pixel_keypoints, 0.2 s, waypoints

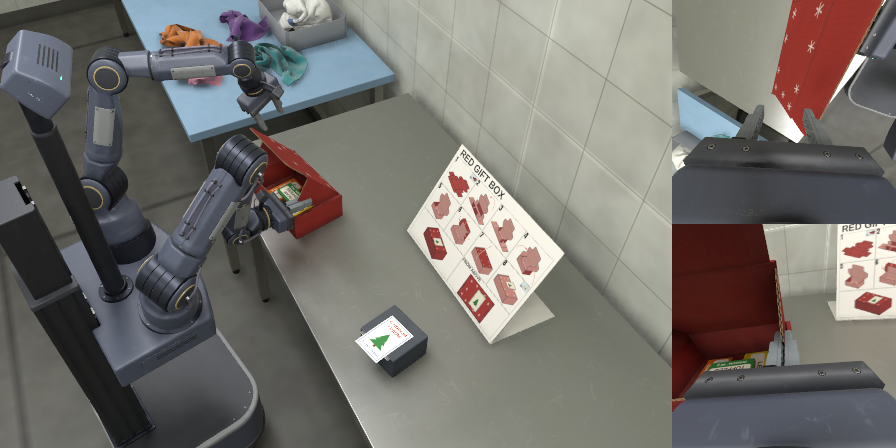R -81 -62 1772, 83 -33 45, 55 61 -57, 2. L -174 -288 1736, 24 49 84, -65 72 -23, 56. Base. Camera 2127, -3 -69 -72

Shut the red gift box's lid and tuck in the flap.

R432486500469464499471468502 L425309491434366493454338488 B500500500
